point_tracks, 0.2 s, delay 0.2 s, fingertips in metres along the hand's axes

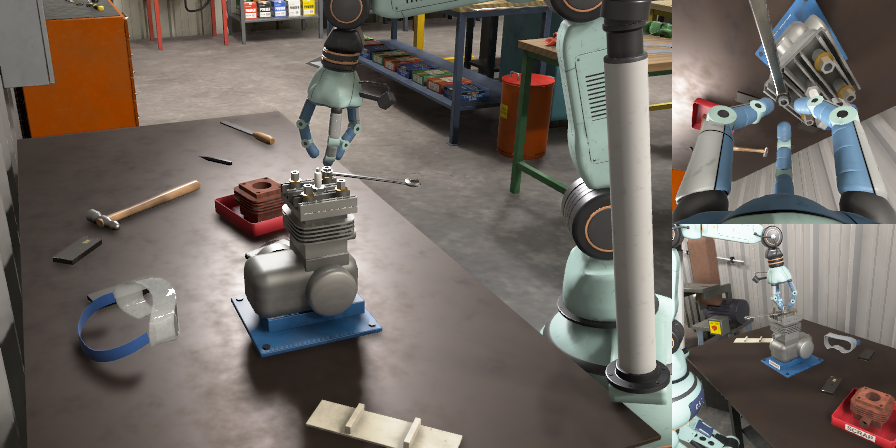R -15 -121 1292, -14 89 44, -80 16 -58, 28, tips 0 -22 147, 19 11 147, -19 11 147. Base. Camera 711, 0 -91 -41
0: (335.6, 83.5, 1.239)
1: (337.1, 150.5, 1.306)
2: (314.5, 153.6, 1.278)
3 thumb: (0.000, -0.022, 0.147)
4 index: (0.019, 0.011, 0.147)
5 middle: (-0.019, 0.011, 0.147)
base: (0.000, 0.000, 0.000)

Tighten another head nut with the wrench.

0: (336.0, 86.6, 1.242)
1: (337.4, 153.3, 1.308)
2: (315.1, 156.6, 1.280)
